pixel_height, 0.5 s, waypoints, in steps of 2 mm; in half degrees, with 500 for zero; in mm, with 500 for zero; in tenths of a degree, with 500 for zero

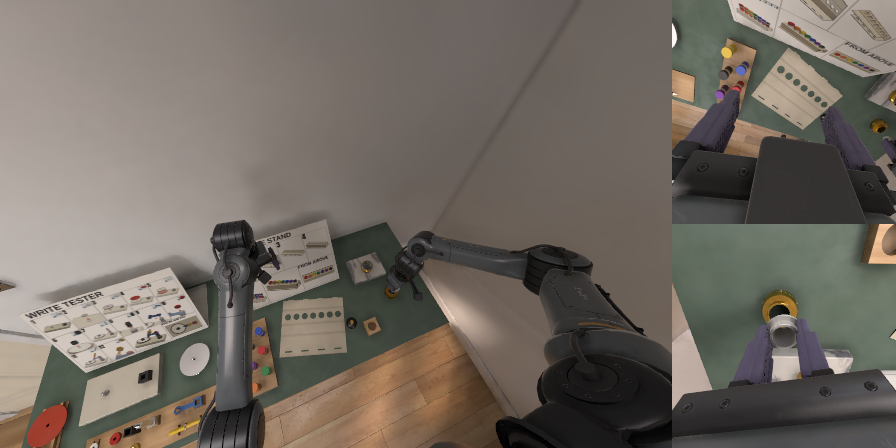R 234 864 301, 0 100 0, -84 0 -54, 29. L -227 634 259, 0 100 0, 84 0 54, 94. Base. Camera 1791, 0 82 57, 100 0 0

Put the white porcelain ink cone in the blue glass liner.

R372263466500500500492 L259272579500500500500
